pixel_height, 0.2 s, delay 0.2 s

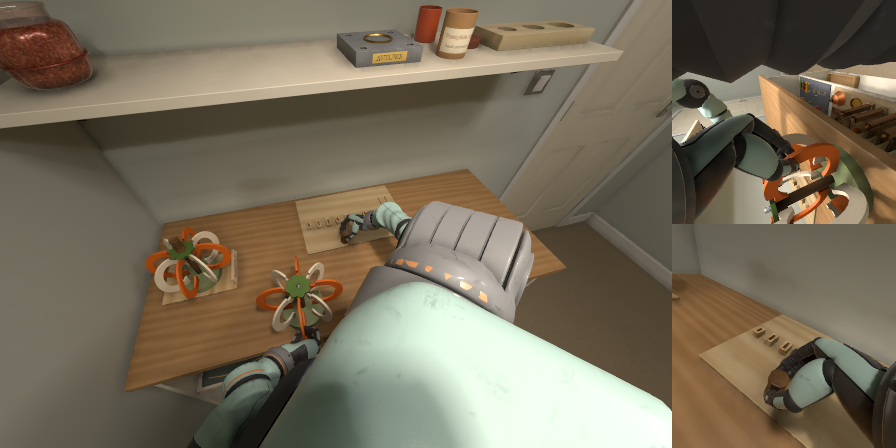R 33 703 559, -45 86 -21, -43 0 90, 23, tips 13 21 104, 17 56 106, 4 57 105. L -76 634 198, -15 68 72, -98 -2 -18, 1, tips 13 -30 104, 17 -44 105, 4 -44 106. Base. Head -57 49. Camera 750, 0 76 65, 100 0 0

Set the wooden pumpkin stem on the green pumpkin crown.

R344233051500500500484t500502500i500496499m500494500 L303332115500500500499t502486495i500508497m500506497 B500500500
